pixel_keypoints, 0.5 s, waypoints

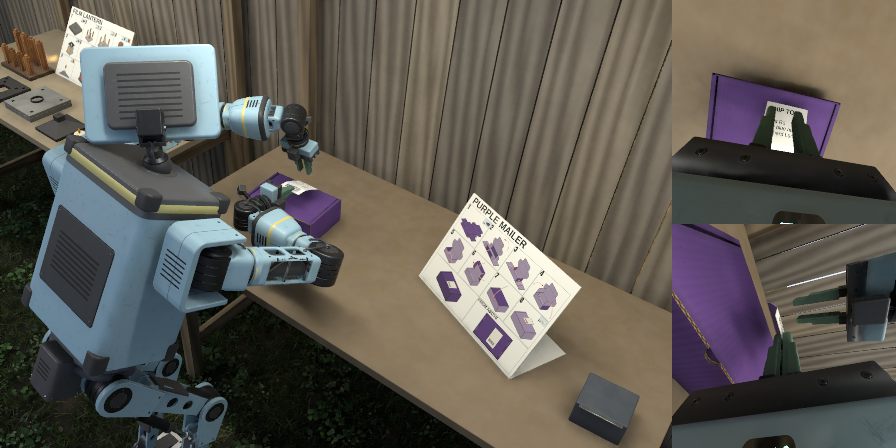R -143 -105 2007, 55 -39 74, 13 -83 -54, 0. L -99 -175 2056, 11 62 78, 83 37 -41, 24. Base. Camera 1324, 4 -78 -62

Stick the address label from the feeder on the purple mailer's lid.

R430479508453463509454452507 L462376500 B500500500
